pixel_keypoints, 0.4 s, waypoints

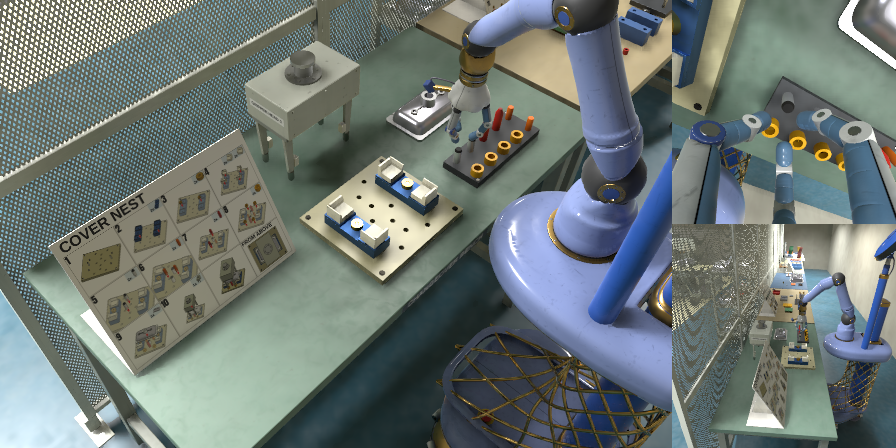R 292 -211 1530, -1 66 75, 70 -53 47, 30, tips 0 -23 147, 20 11 147, -20 12 146. Base. Camera 1146, 0 -65 -76

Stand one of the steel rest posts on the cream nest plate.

R632299501618370501632353503t500499500i501500500m499501500 B500500500
